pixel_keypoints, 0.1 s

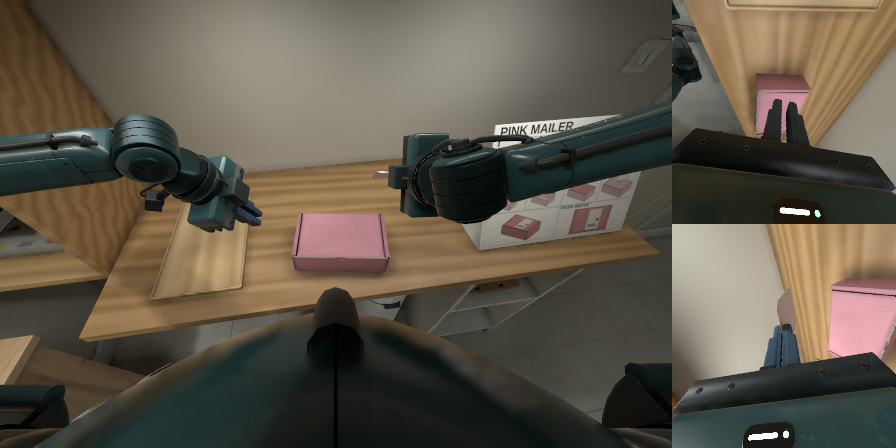R 118 -94 442, -5 -27 96, 2 96 27, 0. L -158 -13 473, 30 35 89, 2 -93 36, 8. Base. Head 0 50. Camera 532, 0 -64 -76

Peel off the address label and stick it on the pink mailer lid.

R564480604546455581547470579 L418432581449477558448490563 B500500500 E501499
